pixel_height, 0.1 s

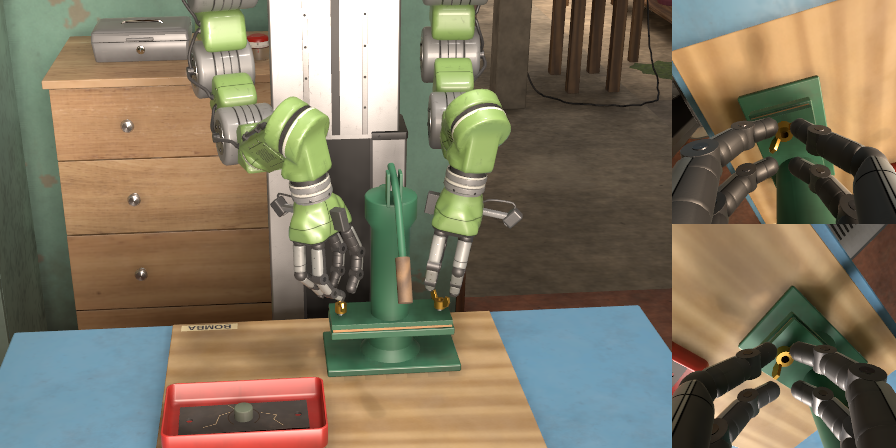R -9 731 1426, 20 98 2, 65 -15 75, 10, tips 19 -13 147, 18 13 146, -18 13 146, -18 -12 146. L 154 730 1438, -16 99 -2, -21 -5 -98, 9, tips 18 12 147, 18 -13 146, -18 -12 146, -18 12 147. Base. Camera 864, 0 40 91, 100 1 0

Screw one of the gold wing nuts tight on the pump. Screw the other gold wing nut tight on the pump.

R334286133489439504504t500498500i500502500m500502500r500497500 L444281132510439500504t500503500i500498500m500497501r500503500 B500500500
